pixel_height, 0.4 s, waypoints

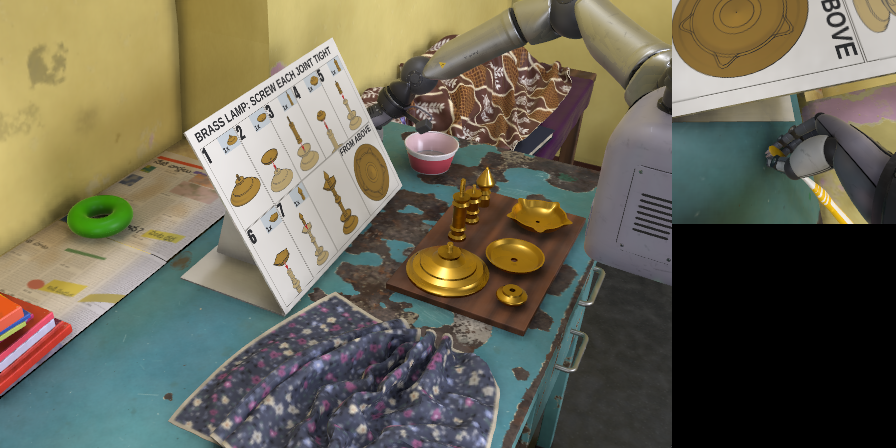R 56 717 1315, -3 98 20, -99 0 -12, 6, tips 12 28 105, 18 47 106, 3 47 106, -11 41 102. Base. Camera 734, 0 55 83, 100 -1 0

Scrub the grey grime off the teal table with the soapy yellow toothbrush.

R378143014500500500494t502521492i499488495m502493497r500498499 B500500500
